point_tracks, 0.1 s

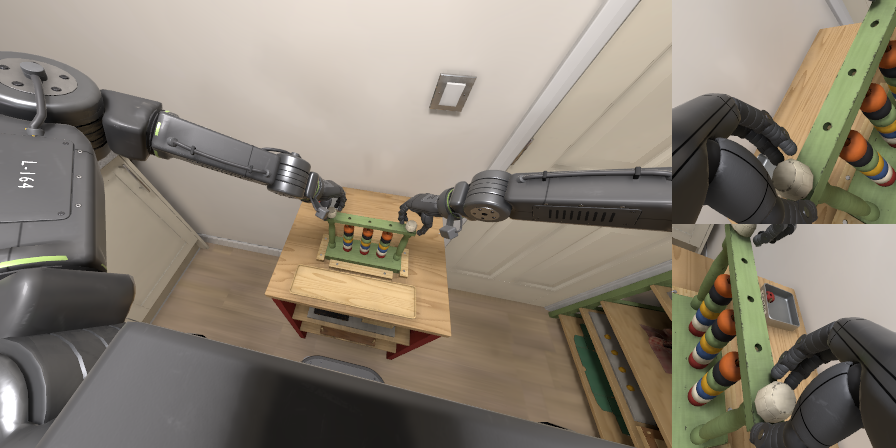R 191 3 564, 0 59 81, -63 -62 46, 36, tips 13 15 105, 20 64 106, 5 64 106, -9 34 55, -18 34 49. L -11 -33 589, -1 58 81, -69 59 -43, 37, tips 12 -14 105, 20 -63 106, 6 -64 105, -8 -34 55, -18 -33 49. Base. Head 12 54. Camera 1467, 0 -58 -81
0: (426.6, 190.6, 0.467)
1: (420.1, 231.5, 0.551)
2: (402.4, 217.5, 0.577)
3: (0.013, 0.015, 0.105)
4: (0.020, 0.064, 0.106)
5: (0.005, 0.064, 0.106)
6: (-0.009, 0.034, 0.055)
7: (-0.018, 0.034, 0.049)
10: (330.3, 176.2, 0.492)
11: (323.2, 216.7, 0.577)
12: (338.1, 204.6, 0.602)
13: (0.012, -0.014, 0.105)
14: (0.020, -0.063, 0.106)
15: (0.006, -0.064, 0.105)
16: (-0.008, -0.034, 0.055)
17: (-0.018, -0.033, 0.049)
base: (0.000, 0.000, 0.000)
head: (0.210, 0.944)

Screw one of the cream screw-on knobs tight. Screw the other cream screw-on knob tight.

0: (426.5, 189.9, 0.468)
1: (421.8, 228.2, 0.556)
2: (400.4, 219.0, 0.573)
7: (-0.018, 0.033, 0.050)
10: (329.9, 175.9, 0.492)
11: (326.5, 218.3, 0.574)
12: (335.0, 202.9, 0.604)
13: (0.012, -0.015, 0.105)
16: (-0.008, -0.034, 0.056)
